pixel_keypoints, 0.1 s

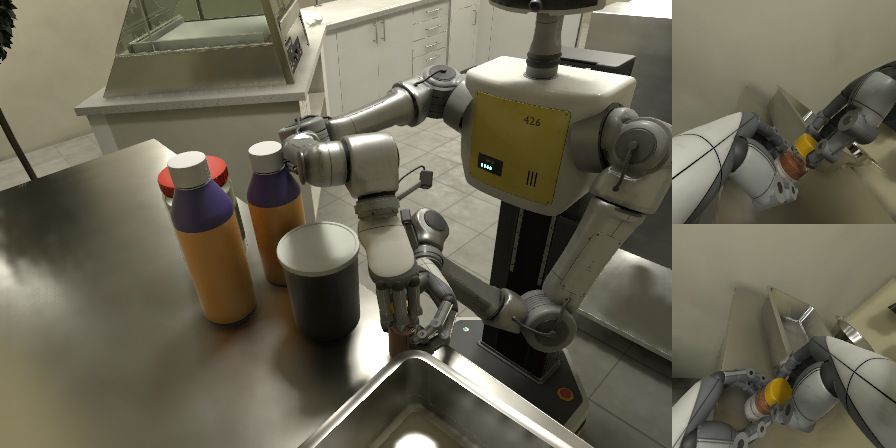R 98 131 690, 9 82 56, 13 55 -83, 30, tips 15 27 134, 25 74 135, 6 72 135, -11 68 131. L 109 174 722, -66 65 -39, -70 -35 62, 35, tips 14 -24 134, 25 -75 135, 7 -76 135, -11 -75 131. Camera 610, -9 -82 -57

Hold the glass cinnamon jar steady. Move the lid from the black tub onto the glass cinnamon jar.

R561537501559616493565640511t502531489i497481494m500491497r500500500 L609586501557654496576674508t503466489i498519495m499511497r500505499
